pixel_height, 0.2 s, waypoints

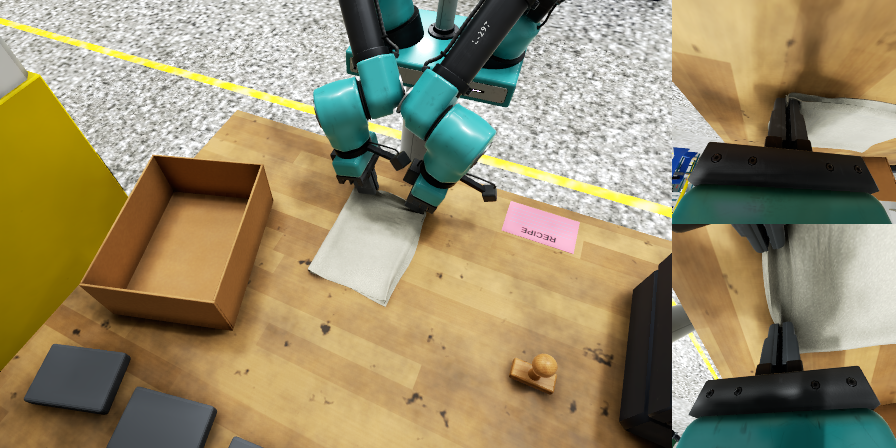R 28 651 551, 25 96 -11, -42 0 -91, 3. L 122 651 504, -25 96 11, -41 -1 -91, 3. Camera 671, -4 82 58, 100 5 0

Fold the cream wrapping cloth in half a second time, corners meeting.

R367173053500500501497 L418191052501500500497
